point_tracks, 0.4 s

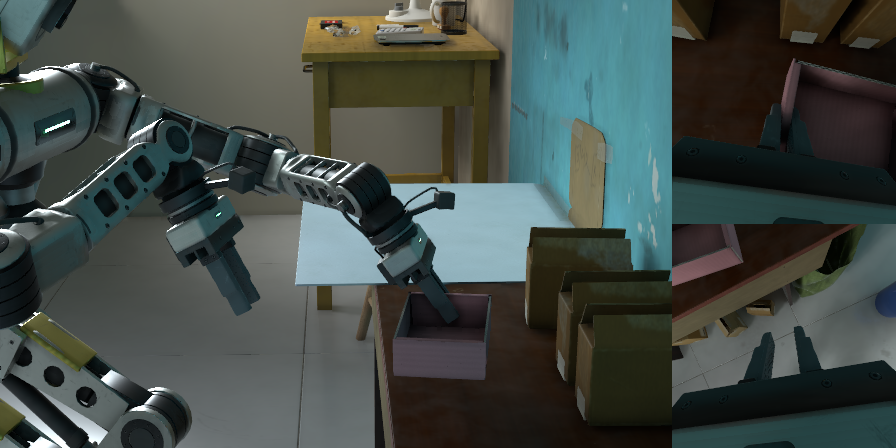R -112 92 1368, 47 87 14, -22 27 -94, 26. L 159 121 1569, 58 80 13, -17 28 -95, 9. Base. Camera 631, -1 -96 -28
0: (195.3, 212.2, 1.351)
1: (248.9, 291.7, 1.390)
2: (237.6, 304.3, 1.347)
10: (399.3, 240.7, 1.554)
11: (447.8, 312.9, 1.555)
12: (449.3, 305.7, 1.583)
base: (0.000, 0.000, 0.000)

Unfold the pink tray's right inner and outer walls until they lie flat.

10: (334.6, 225.2, 1.570)
11: (381.8, 297.2, 1.572)
12: (384.6, 290.8, 1.597)
